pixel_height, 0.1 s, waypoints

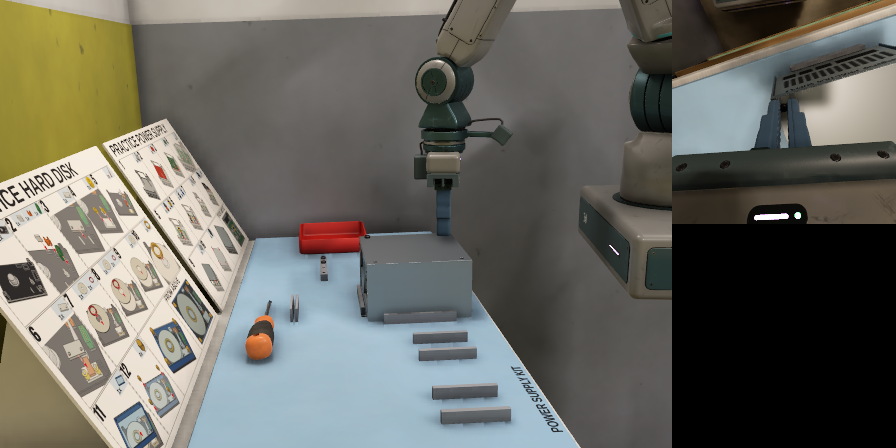R 159 259 1019, 0 100 0, -18 0 -98, 7. Base. Camera 369, -1 24 97, 100 3 0

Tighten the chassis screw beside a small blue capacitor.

R442226109500500500510 B500500500
